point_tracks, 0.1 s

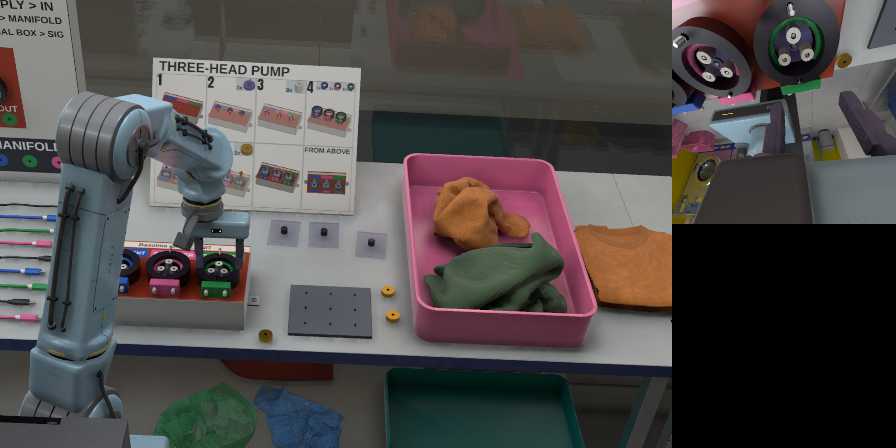R -225 61 1599, -5 88 47, 100 4 4, 55. Camera 1177, 5 -79 -61
0: (201.1, 195.8, 1.542)
1: (180.2, 258.2, 1.597)
2: (224.5, 259.8, 1.600)

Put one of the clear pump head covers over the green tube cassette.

0: (218.0, 174.6, 1.572)
1: (206.7, 235.8, 1.631)
2: (230.5, 236.7, 1.633)
